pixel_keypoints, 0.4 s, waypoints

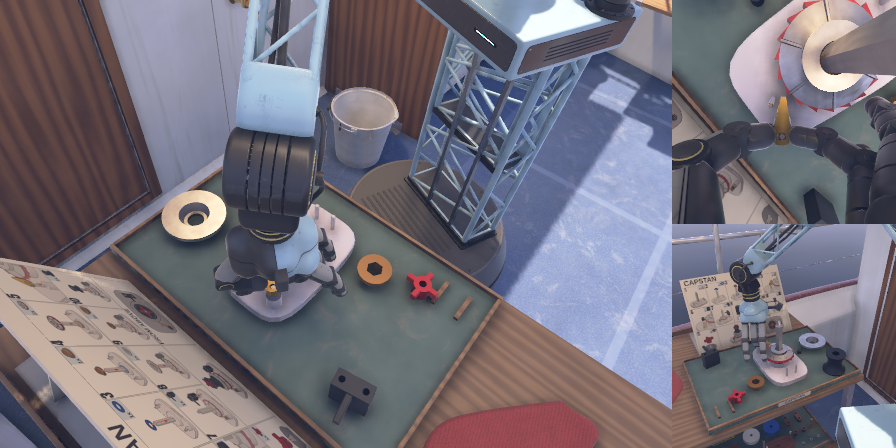R -93 87 705, -11 50 86, 96 -17 22, 12, tips 0 -21 158, 30 94 176, 0 15 161, -30 96 176. Camera 699, 7 -61 -79

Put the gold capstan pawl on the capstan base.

R437538516430594515443590511t500507497i500500500m500490496r500500500
